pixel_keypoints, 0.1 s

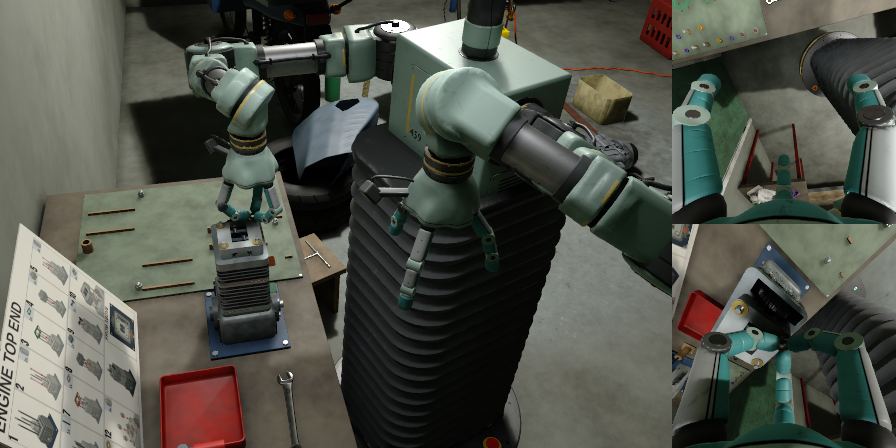R -148 -13 1164, -3 77 63, 91 -24 33, 11, tips 0 -14 132, 11 7 132, -12 6 132. L 128 51 868, -3 77 64, -51 -56 65, 142, tips 0 82 147, 71 -41 147, -71 -41 147. Base. Camera 971, 3 -77 -63

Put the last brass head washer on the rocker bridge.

R414408502412493504422489501t500503498i496498497m504497497 B500500500
